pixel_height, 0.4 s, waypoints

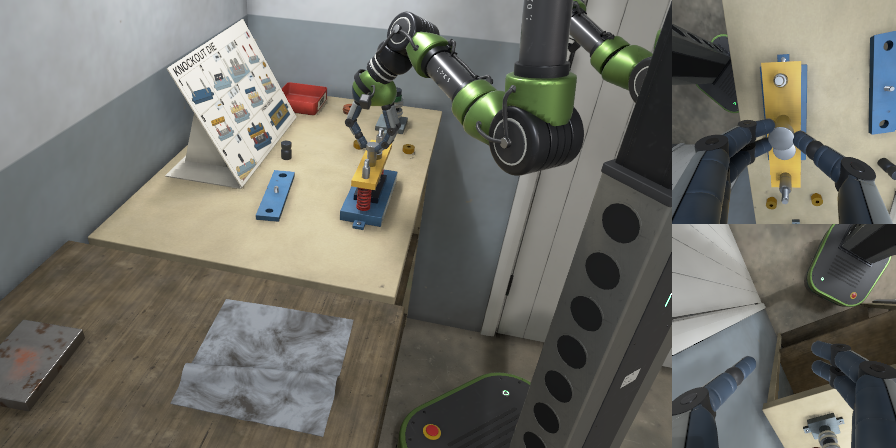R 532 504 1418, 0 100 0, -50 0 -87, 60, tips 0 -39 145, 12 38 146, -12 38 146. L 95 522 1082, 3 100 -5, -93 4 37, 19, tips 0 18 145, 12 -18 146, -12 -19 146. Base. Camera 671, 2 56 83, 100 -4 0

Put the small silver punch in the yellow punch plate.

R533084167500500500501t500500500i500500500m500500500 L370147139504500499486t500490496i500509497m500509497 B500500500
